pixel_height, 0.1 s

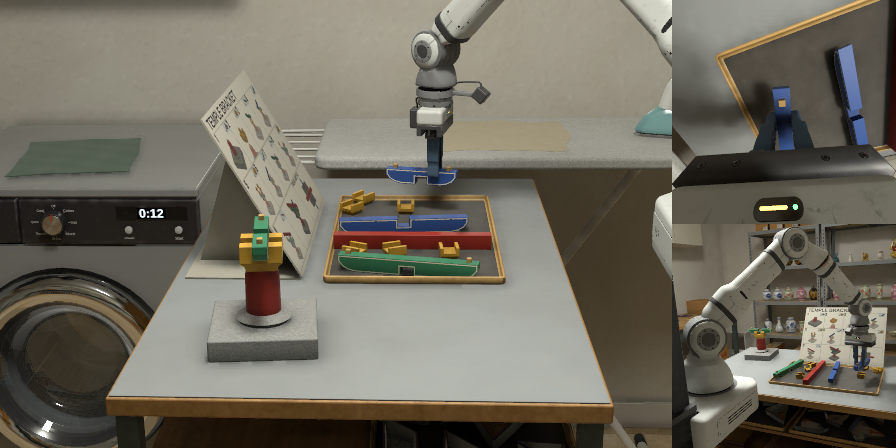R 174 556 2020, 0 100 0, -28 0 -96, 19. Base. Camera 648, -1 31 95, 100 2 0

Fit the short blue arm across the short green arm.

R425161115500497500495 B500500500
